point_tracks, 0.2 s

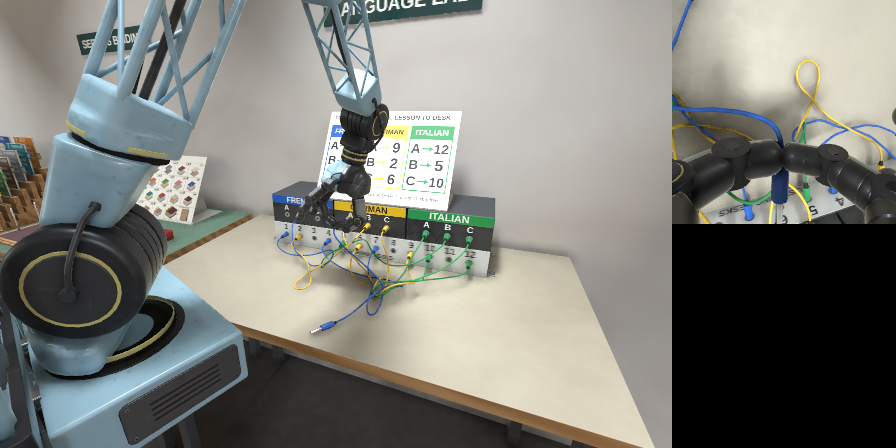R -1 6 856, -23 86 45, -81 -42 40, 0, tips 0 -12 158, 30 93 177, 0 8 161, -30 93 177. Base. Camera 501, -2 -93 -36
0: (346.0, 182.5, 0.802)
1: (337.7, 227.0, 0.852)
2: (331.4, 223.7, 0.860)
3: (0.000, -0.012, 0.158)
4: (0.030, 0.093, 0.177)
5: (0.000, 0.008, 0.161)
6: (-0.030, 0.093, 0.177)
base: (0.000, 0.000, 0.000)

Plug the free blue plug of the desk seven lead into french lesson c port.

0: (340.6, 182.3, 0.815)
1: (332.3, 226.1, 0.864)
2: (326.1, 222.8, 0.872)
3: (0.000, -0.005, 0.154)
5: (0.000, -0.004, 0.153)
